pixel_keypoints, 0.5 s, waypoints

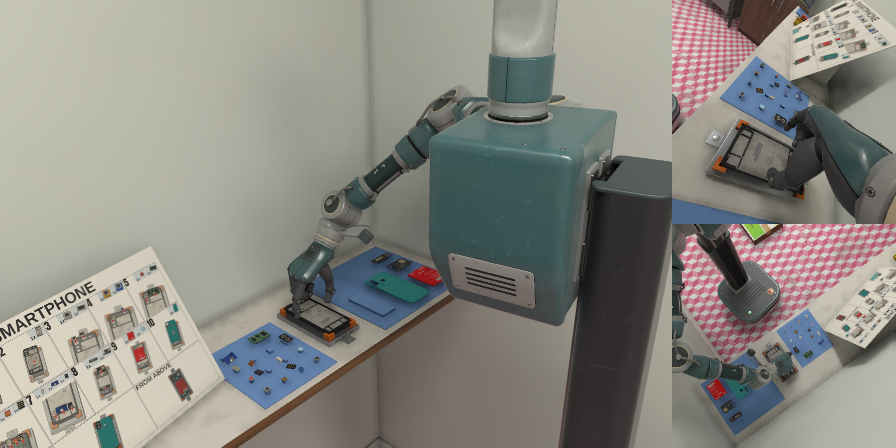R -51 180 1357, 4 91 41, -77 29 -57, 45, tips 15 6 121, 15 90 125, 6 43 74, -10 41 66, -21 40 59. Base. Camera 1630, -5 -91 -41

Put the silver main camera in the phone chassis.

R462570462473641455457646474t502521485i502478482m500500500r500500499l499500499 B500500500
